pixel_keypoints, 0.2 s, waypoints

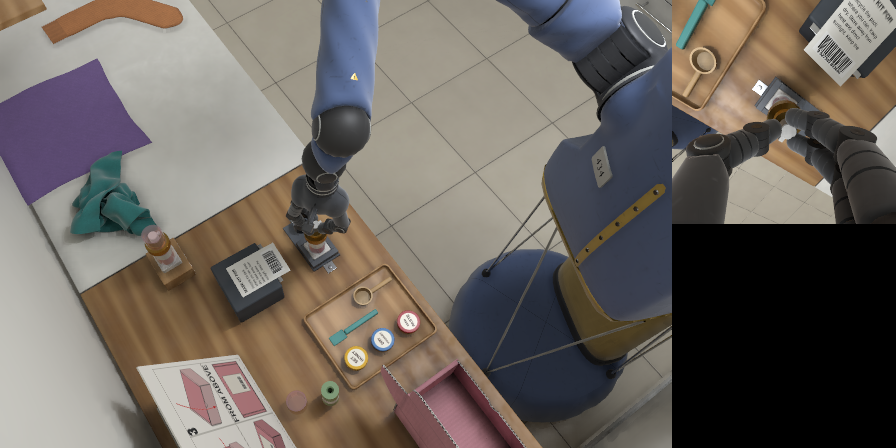R -39 1 1288, -7 42 91, -93 -36 9, 4, tips 0 -14 176, 15 11 178, -15 14 178. Base. Camera 1301, -1 -44 -90

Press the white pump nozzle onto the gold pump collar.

R483460501488504500474495501t500498500i500501500m500502500 B500500500
